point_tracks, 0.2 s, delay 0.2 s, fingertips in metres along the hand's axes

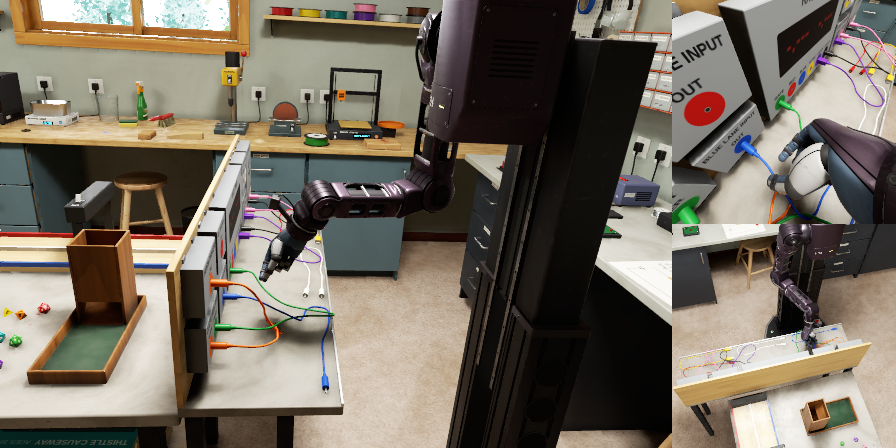R -148 107 1015, -44 88 -19, -32 5 95, 11, tips 12 23 104, 13 56 105, 5 37 62, -8 34 55, -18 32 50. Base. Camera 611, 6 -93 -38
0: (289.5, 223.7, 1.038)
1: (264.6, 275.1, 1.001)
2: (261.9, 274.3, 1.030)
3 thumb: (0.012, 0.023, 0.104)
4 index: (0.013, 0.056, 0.105)
5 middle: (0.005, 0.037, 0.062)
6 ring: (-0.008, 0.034, 0.055)
7 little: (-0.018, 0.032, 0.050)
base: (0.000, 0.000, 0.000)

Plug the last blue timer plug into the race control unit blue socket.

0: (309.1, 224.4, 1.018)
1: (291.5, 279.5, 0.980)
2: (283.6, 277.5, 1.005)
3 thumb: (0.012, 0.023, 0.105)
4 index: (0.012, 0.057, 0.105)
6 ring: (-0.009, 0.034, 0.055)
